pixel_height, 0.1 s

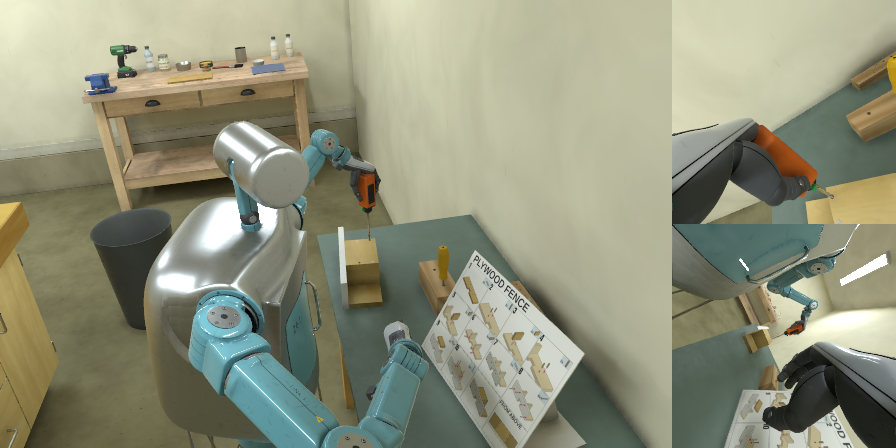R 88 872 1010, 32 81 49, -24 -43 87, 40, tips 15 20 125, 21 74 125, 4 75 125. L 31 798 1662, 6 100 -3, -92 4 -39, 33, tips 25 -23 124, 15 -72 125, 3 -69 124. Base. Camera 1055, -4 47 88, 100 8 0

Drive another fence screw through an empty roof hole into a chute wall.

R407350183500500500501t500500500i500500500m500499500 L365197244500500502485t497455479i505532488m502513495 B500500500
